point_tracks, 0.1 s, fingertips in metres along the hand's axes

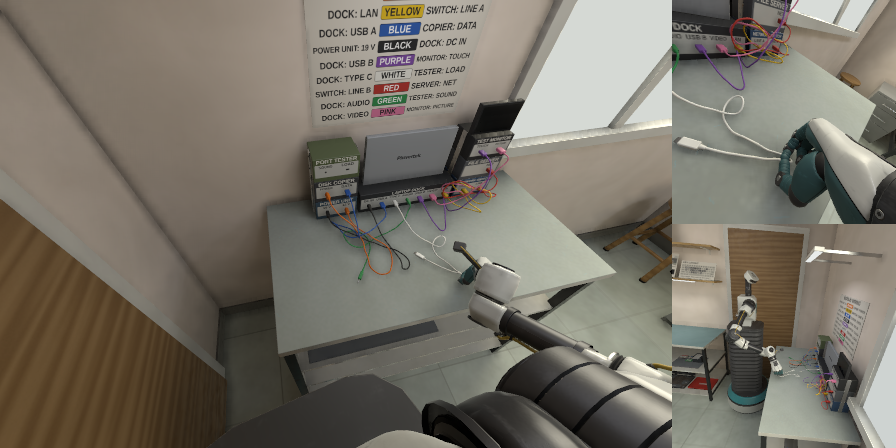R 380 159 787, -20 48 85, 76 -47 45, 0, tips 17 41 106, 20 49 107, 6 45 63, -10 43 56, -22 42 51. Base. Head -21 47. Camera 1498, 0 -68 -73
0: (490.1, 261.8, 0.684)
1: (460.1, 278.1, 0.782)
2: (463.8, 274.3, 0.791)
3 thumb: (0.017, 0.041, 0.106)
4 index: (0.020, 0.049, 0.107)
5 middle: (0.006, 0.045, 0.063)
6 ring: (-0.010, 0.043, 0.056)
7 little: (-0.022, 0.042, 0.051)
base: (0.000, 0.000, 0.000)
head: (-0.375, 0.813)

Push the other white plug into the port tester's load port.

0: (492.7, 266.3, 0.687)
1: (462.4, 282.1, 0.785)
2: (466.0, 278.2, 0.794)
3 thumb: (0.021, 0.061, 0.092)
4 index: (0.024, 0.030, 0.092)
6 ring: (-0.011, 0.043, 0.056)
7 little: (-0.021, 0.041, 0.051)
base: (0.000, 0.000, -0.001)
head: (-0.377, 0.813)
